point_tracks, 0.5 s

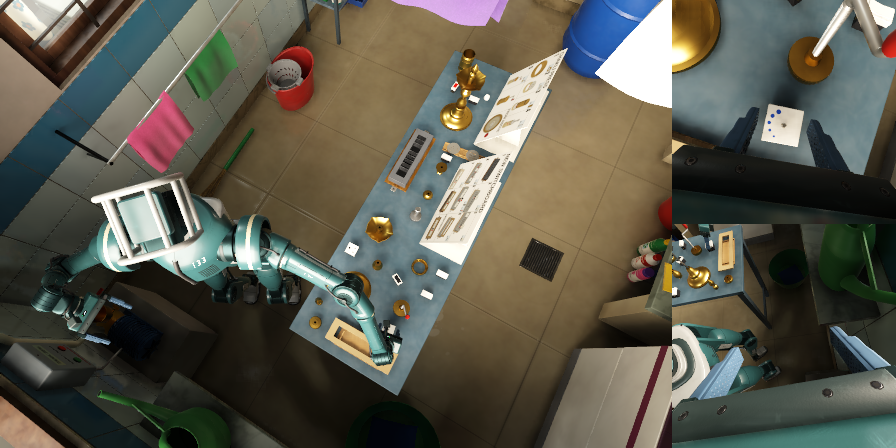R -695 315 1273, 62 49 61, -45 86 -24, 110. L 206 414 1576, 23 -18 96, 94 32 -16, 61. Base. Camera 2437, -6 -31 -95
0: (77.5, 308.6, 1.200)
1: (127.5, 303.7, 1.289)
2: (103.8, 341.5, 1.257)
10: (384.3, 342.8, 1.461)
11: (397.6, 332.3, 1.570)
12: (377.7, 324.9, 1.583)
base: (0.000, 0.000, 0.000)

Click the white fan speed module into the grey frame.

0: (77.4, 308.5, 1.201)
1: (127.5, 303.7, 1.289)
2: (103.8, 341.5, 1.258)
10: (384.3, 342.7, 1.461)
11: (395.0, 331.4, 1.571)
12: (380.3, 325.9, 1.581)
